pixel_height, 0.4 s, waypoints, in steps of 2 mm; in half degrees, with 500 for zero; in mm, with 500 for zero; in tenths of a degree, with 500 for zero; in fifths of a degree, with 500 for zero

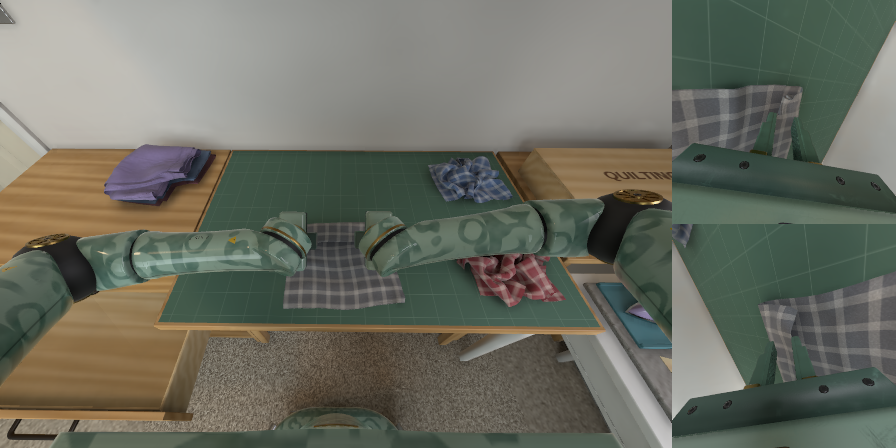R 82 477 342, 1 76 64, 0 64 -76, 22. L -82 478 340, 1 77 64, 1 -64 77, 22. Base. Head 0 52. Camera 1322, 0 78 62, 100 0 0

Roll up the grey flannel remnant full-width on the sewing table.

R373222429465500501512 L297223428465500500512 B500500500 E500500
